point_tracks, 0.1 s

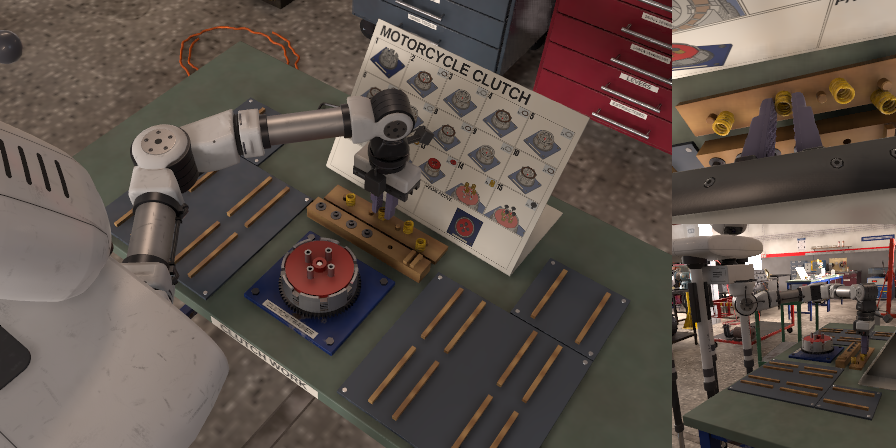R 87 -28 1339, -1 65 76, 79 47 -39, 17. Base. Camera 1026, 0 -65 -76
0: (386.6, 160.4, 1.248)
1: (374.4, 202.8, 1.347)
2: (390.8, 212.1, 1.332)
base: (0.000, 0.000, 0.000)

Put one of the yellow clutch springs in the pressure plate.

0: (386.8, 158.5, 1.245)
1: (378.1, 203.2, 1.340)
2: (387.3, 208.3, 1.332)
